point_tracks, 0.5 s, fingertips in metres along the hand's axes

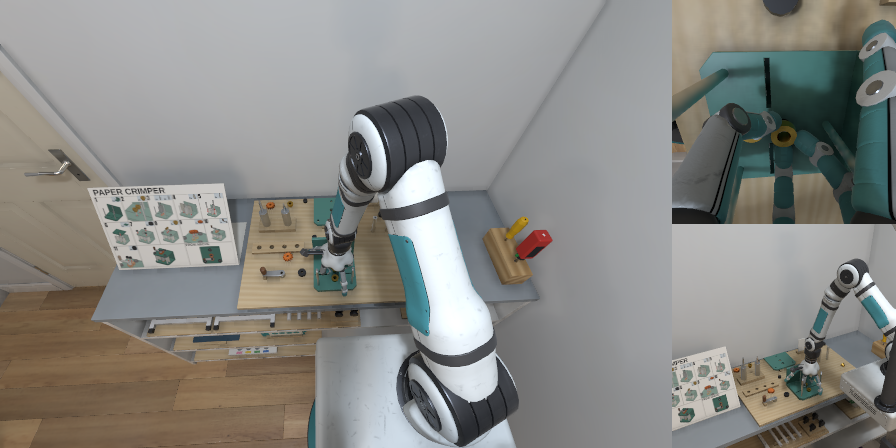R -5 147 950, -7 52 85, 78 -50 37, 19, tips 0 -18 146, 96 -31 142, 11 14 146, -10 14 147, -89 -29 145. Base. Camera 905, 0 -59 -81
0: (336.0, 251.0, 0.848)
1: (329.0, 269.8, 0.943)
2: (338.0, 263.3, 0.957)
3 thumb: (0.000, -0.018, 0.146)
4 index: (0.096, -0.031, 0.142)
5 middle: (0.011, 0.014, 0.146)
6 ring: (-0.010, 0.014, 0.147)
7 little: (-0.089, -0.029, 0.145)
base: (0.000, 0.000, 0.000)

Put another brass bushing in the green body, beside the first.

0: (336.1, 252.3, 0.853)
1: (330.9, 269.6, 0.951)
2: (336.3, 265.6, 0.960)
3 thumb: (0.000, -0.007, 0.141)
5 middle: (0.006, 0.007, 0.142)
6 ring: (-0.004, 0.004, 0.141)
